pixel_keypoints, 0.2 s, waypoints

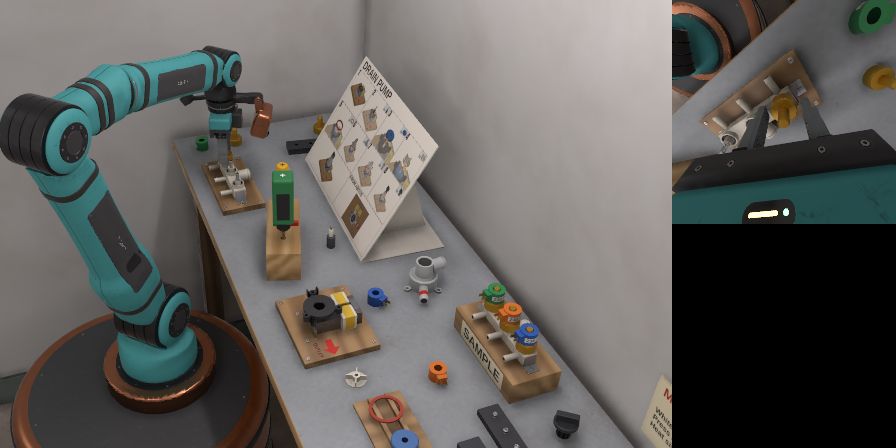R -265 -170 1958, -2 80 60, 1 -60 80, 45. Camera 1112, 2 -80 -60

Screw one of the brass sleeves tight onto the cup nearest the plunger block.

R386327500389397508388389492
